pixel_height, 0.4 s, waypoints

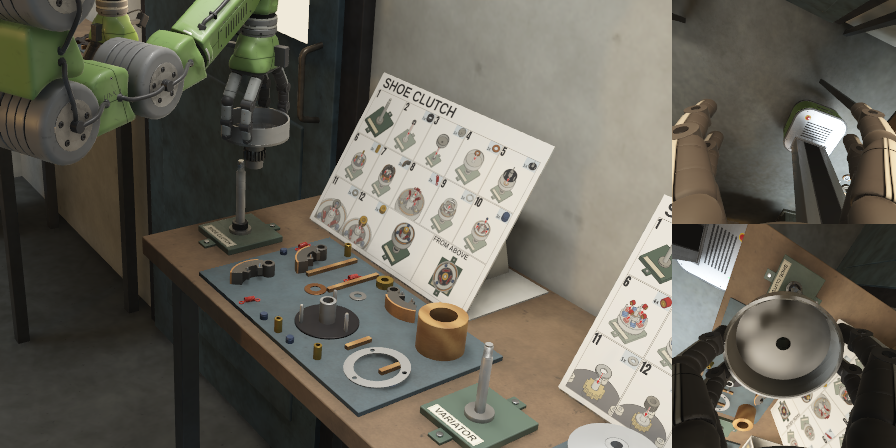R -103 533 1488, -1 100 0, 42 1 91, 100, tips 19 -59 148, 18 57 147, -18 57 147, -18 -59 147. L -402 594 1815, 0 100 0, 82 0 -58, 126, tips 18 74 147, 18 -74 147, -18 -74 147, -18 74 147. Base. Camera 762, 2 43 90, 100 -5 0

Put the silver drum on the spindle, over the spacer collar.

R241114228501499500485t500524500i501459497m501459497r501543497 L114087168 B500500500
